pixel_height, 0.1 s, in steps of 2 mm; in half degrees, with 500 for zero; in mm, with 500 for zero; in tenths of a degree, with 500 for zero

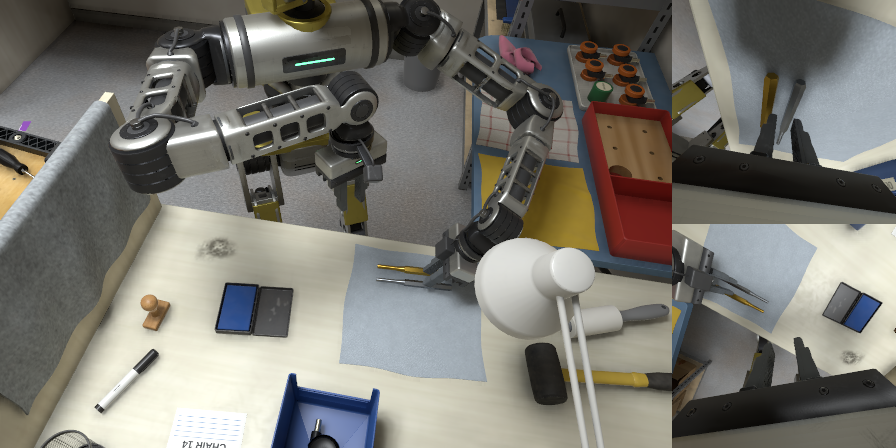R 39 635 549, 4 100 -5, -83 0 -56, 28. L 214 845 520, -43 90 5, -12 -1 -99, 21. Base. Camera 1632, 2 79 61, 100 -2 0

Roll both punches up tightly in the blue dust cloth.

R357212471496474497500 L437266400500499495500 B500500500
